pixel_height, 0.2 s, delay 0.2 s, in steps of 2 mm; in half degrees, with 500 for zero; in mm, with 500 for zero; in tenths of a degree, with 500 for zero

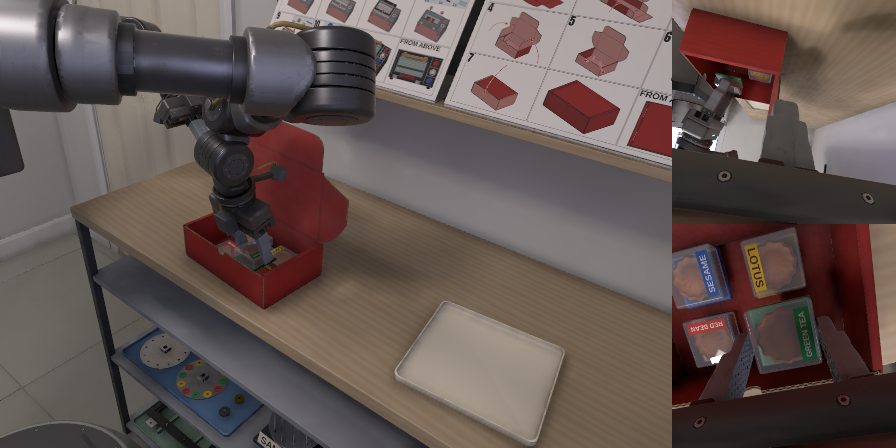R -114 542 784, 18 96 21, 75 0 -66, 57. L -246 458 1047, 57 64 -51, 66 0 75, 0. Base. Camera 1417, 4 52 85, 100 -7 0

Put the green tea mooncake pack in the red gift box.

R253269414500500500497 L208145480500500500500 B500500500
